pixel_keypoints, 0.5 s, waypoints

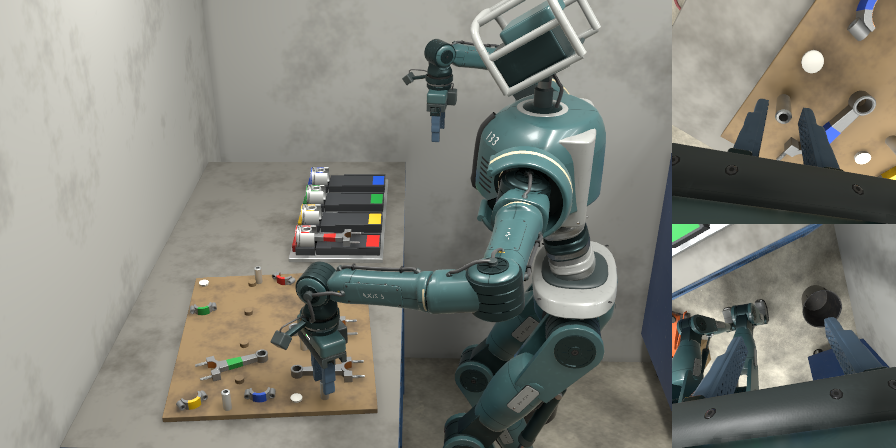R 268 -245 2170, 4 87 49, 25 -48 84, 80. L -22 284 1503, 4 88 48, -42 -42 80, 32. Base. Camera 1025, -4 -88 -48

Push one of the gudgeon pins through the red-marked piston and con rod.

L484651500485726491489736509
